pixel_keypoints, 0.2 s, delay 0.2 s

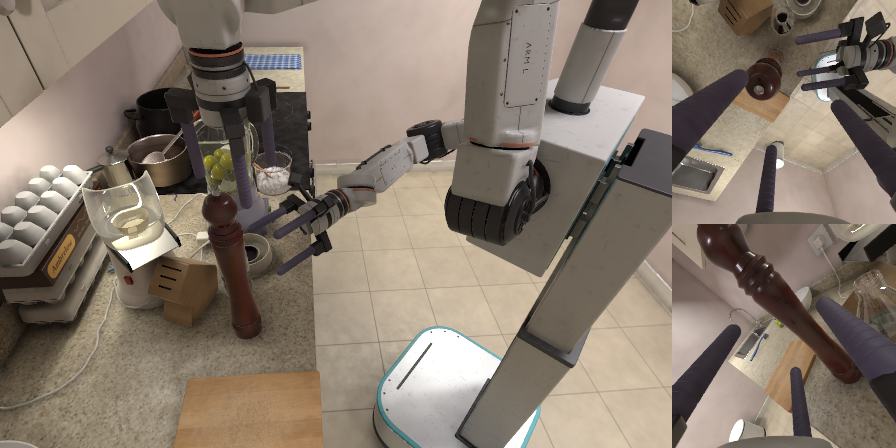R -124 39 728, -70 47 -54, -71 -52 48, 100. L -144 -71 572, -2 75 67, 65 -50 57, 109. Camera 727, 2 -75 -66

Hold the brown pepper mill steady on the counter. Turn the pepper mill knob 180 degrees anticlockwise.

R477489494 L385318508
